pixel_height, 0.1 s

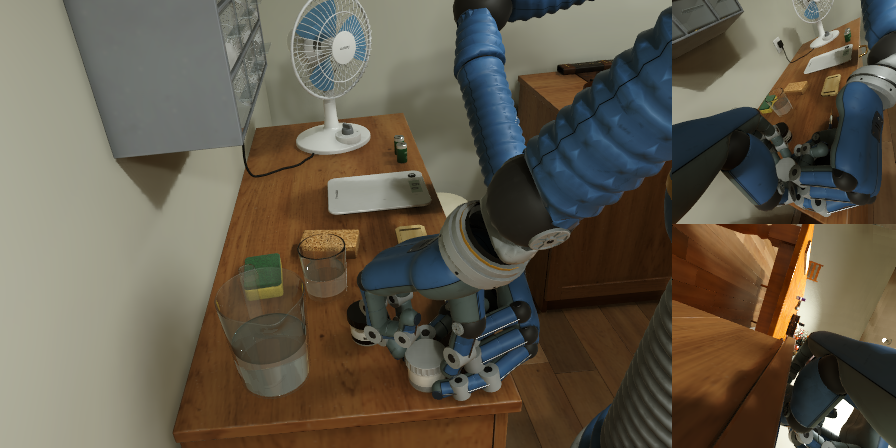R 78 562 559, -87 27 -41, 42 0 -91, 23, tips 26 41 198, 28 109 199, 11 72 101, -19 69 90. L 69 521 553, 0 100 0, 71 0 -71, 48, tips 27 -37 198, 42 -111 200, 11 -111 199, -18 -65 101. Camera 578, -5 50 87, 100 10 0

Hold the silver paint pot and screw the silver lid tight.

R432367016500500500485t503521495i503479494m500500500r500500500 L425350053500500500485t502477495i499514497m500512496r500500496
